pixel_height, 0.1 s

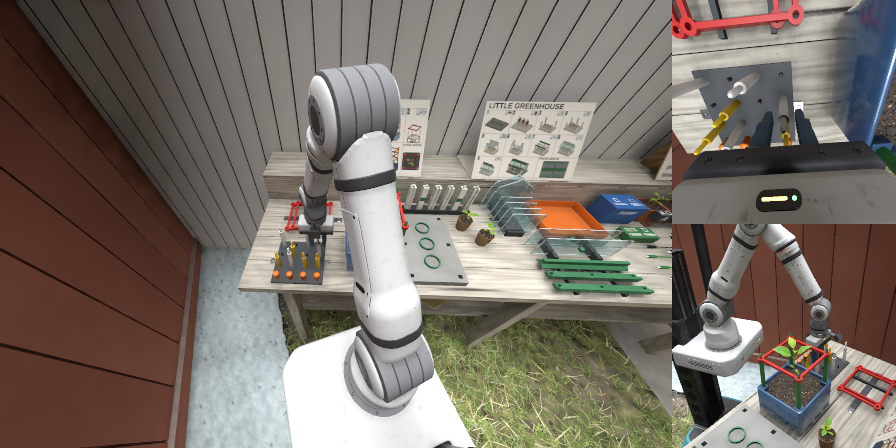R -63 641 487, 1 100 -1, 100 -1 -4, 31. Base. Head -18 48. Camera 735, 0 74 67, 100 0 0

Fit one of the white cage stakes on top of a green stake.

R318245074500500500500 E501500
